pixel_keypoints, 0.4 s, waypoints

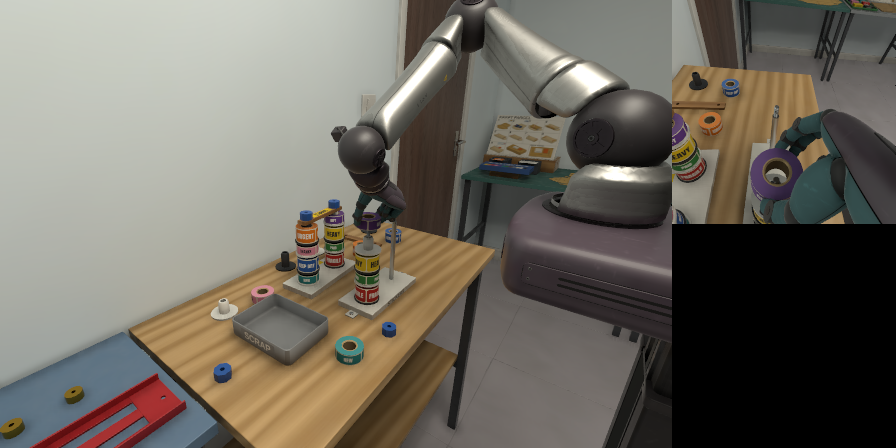R 76 -13 767, -26 68 69, 84 -19 50, 49, tips 15 14 124, 24 78 125, 6 77 125, -11 43 56, -22 42 51. Base. Camera 1283, 0 -94 -35

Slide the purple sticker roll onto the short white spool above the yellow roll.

R551462524523522527542515516t501515498i499493499m500493498r500500500l500500500
